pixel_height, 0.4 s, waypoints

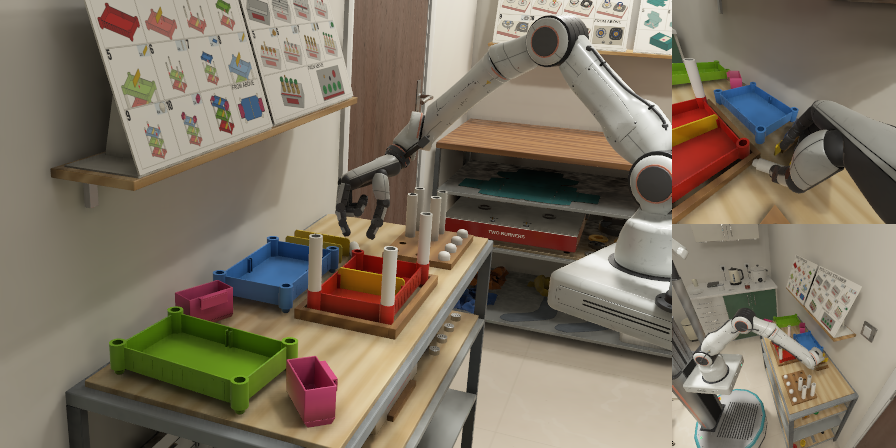R 73 579 1717, -6 90 -43, -99 -10 -6, 19, tips 21 38 177, 22 95 178, 9 62 105, -14 57 94, -30 55 84. Base. Camera 667, 1 31 95, 100 -3 0

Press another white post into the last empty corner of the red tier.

R357243051501500500501t500499500i500500500m500500500r500500500l500500500 B500500500
